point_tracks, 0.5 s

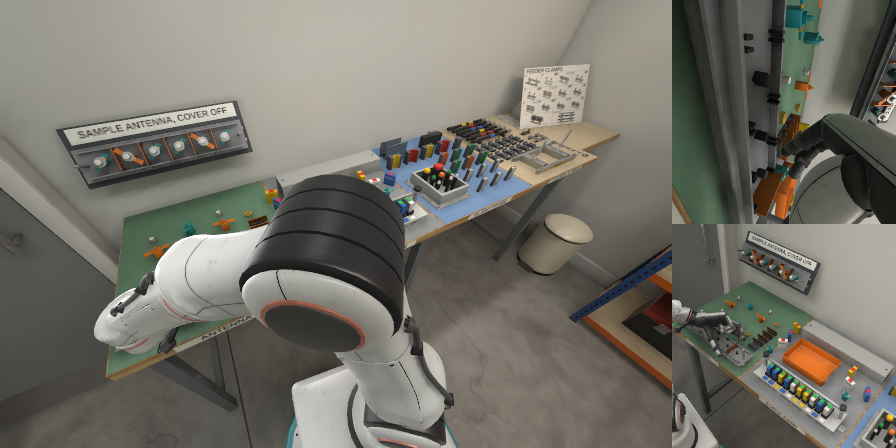R -204 114 666, 76 6 65, -50 -57 65, 114, tips 23 -9 177, 33 142 179, 7 111 175, -14 55 90, -30 54 81. Base. Camera 611, 0 -70 -71
0: (210.7, 267.8, 0.588)
1: (267.2, 283.6, 0.622)
2: (252.0, 249.4, 0.709)
3: (0.023, -0.009, 0.177)
4: (0.033, 0.142, 0.179)
5: (0.007, 0.111, 0.175)
6: (-0.014, 0.055, 0.090)
7: (-0.030, 0.054, 0.081)
base: (0.000, 0.000, 0.000)

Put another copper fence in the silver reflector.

0: (210.7, 267.7, 0.588)
1: (268.6, 286.9, 0.615)
2: (250.9, 246.9, 0.716)
3: (0.022, -0.016, 0.175)
4: (0.034, 0.148, 0.177)
5: (0.008, 0.149, 0.178)
6: (-0.014, 0.057, 0.094)
7: (-0.030, 0.056, 0.085)
